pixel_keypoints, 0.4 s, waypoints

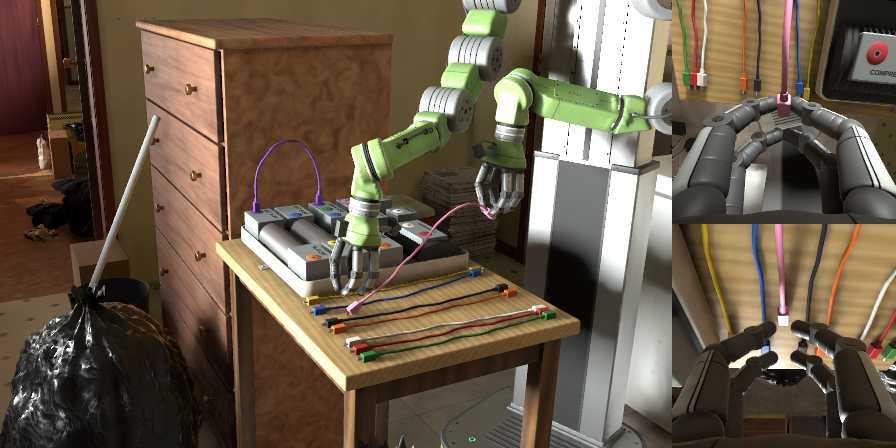R 28 124 1464, -17 96 22, 48 27 -83, 14, tips 19 -15 147, 18 15 147, -18 14 147, -18 -15 146. L 344 -34 1602, -13 96 25, -49 -28 82, 9, tips 18 12 146, 18 -13 146, -18 -7 144, -18 5 144. Base. Camera 636, 0 -95 -31

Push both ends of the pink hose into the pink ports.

R527525509512606510521616507t500500500i500500500m500500500r500500500 L667394500654473497661476502t500493497i500511496m500505498r500495498 B500500500
